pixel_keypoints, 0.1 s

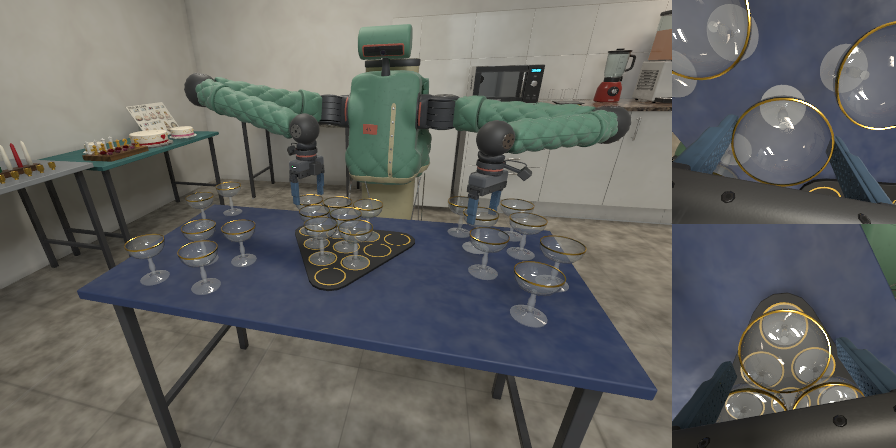R -87 -91 1084, 3 91 42, 62 -35 70, 102. L 404 -25 934, 2 91 42, -81 26 -52, 91. Base. Camera 1220, -3 -91 -42

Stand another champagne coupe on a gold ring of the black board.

R465392482454457481480441482 L638412493621483494642469492 B500500500
